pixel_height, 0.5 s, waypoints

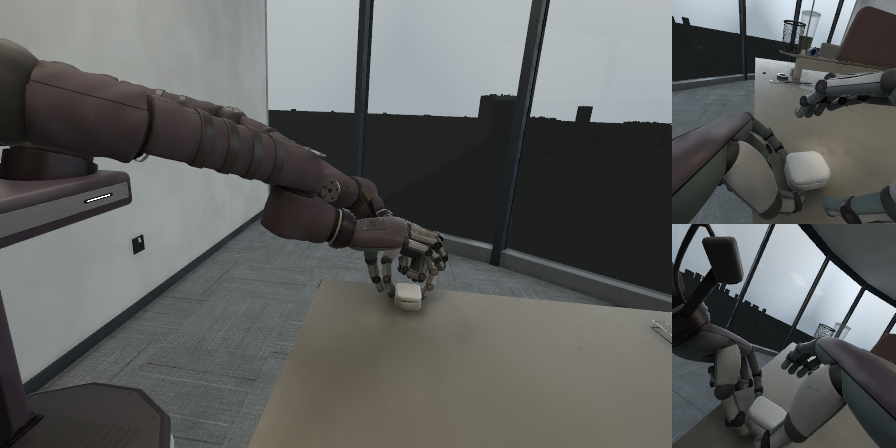R 139 278 641, 52 82 23, 85 -53 -2, 95, tips 15 -13 140, 21 97 141, 4 97 141, -12 98 136, -27 100 121. L 151 329 666, -4 72 -69, -100 0 6, 27, tips 16 -10 140, 15 -66 141, 6 -37 66, -9 -37 57, -23 -35 52. Camera 343, 1 29 96, 100 -3 0

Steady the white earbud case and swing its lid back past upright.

R423275057500502501499t500500500i500501500m500500500r500500500l500501500 L408290013500499500485t501490499i501510497m500500500r500500500l500500500
